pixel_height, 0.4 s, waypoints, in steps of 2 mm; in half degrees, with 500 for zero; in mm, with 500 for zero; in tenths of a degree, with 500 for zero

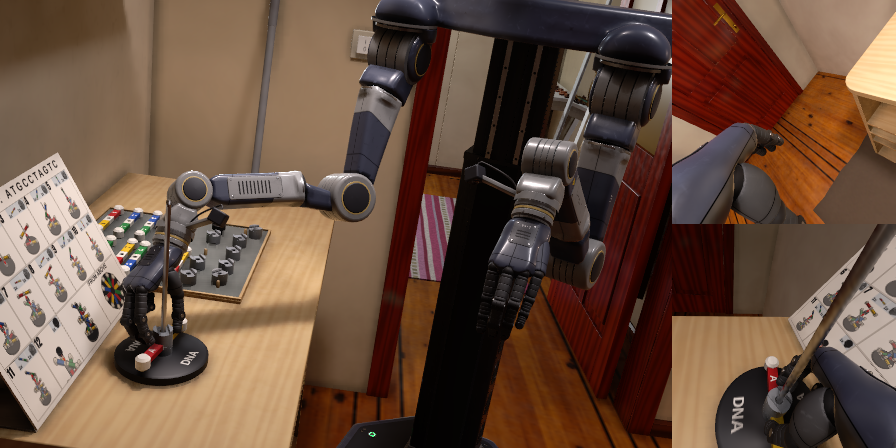R -209 613 1043, 26 94 -22, -65 0 -76, 42, tips 15 18 124, 23 75 126, 6 75 125, -10 40 64, -22 39 58. L 292 466 952, 0 100 0, 41 0 91, 96, tips 15 12 123, 21 -106 124, 4 -106 125, -13 -107 122, -28 -104 102. Base. Camera 1417, 4 35 93, 99 -12 0

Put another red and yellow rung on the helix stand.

R155318410500500500500t500500500i500500500m500500500r500500502l501500502 L495310475500500500500 B500500500
